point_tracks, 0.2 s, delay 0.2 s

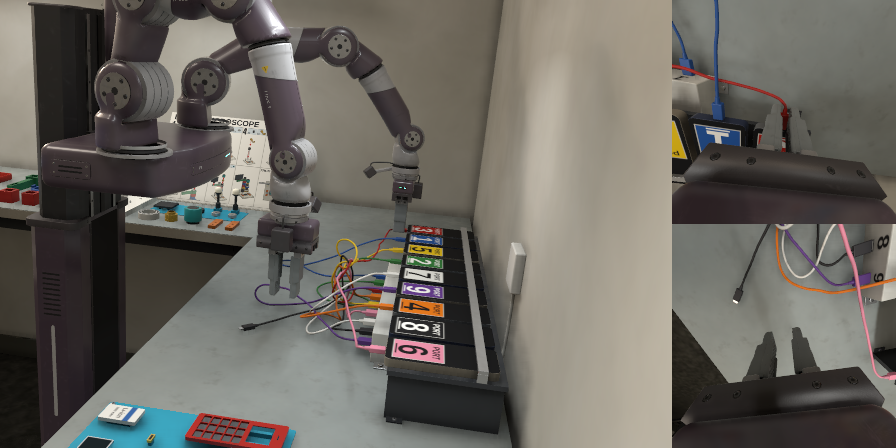R -88 109 1123, -8 96 26, 97 14 -20, 25. L 158 6 1634, -8 96 26, 15 -24 96, 12. Base. Camera 523, 8 -96 -26
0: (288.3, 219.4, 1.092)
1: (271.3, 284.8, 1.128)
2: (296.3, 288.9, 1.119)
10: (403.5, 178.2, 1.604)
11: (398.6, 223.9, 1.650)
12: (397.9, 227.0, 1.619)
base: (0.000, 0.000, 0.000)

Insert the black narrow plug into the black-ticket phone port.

0: (258.5, 231.1, 1.159)
1: (248.1, 290.2, 1.208)
2: (262.0, 298.5, 1.176)
10: (404.6, 178.5, 1.604)
11: (400.0, 224.8, 1.644)
12: (399.5, 226.7, 1.625)
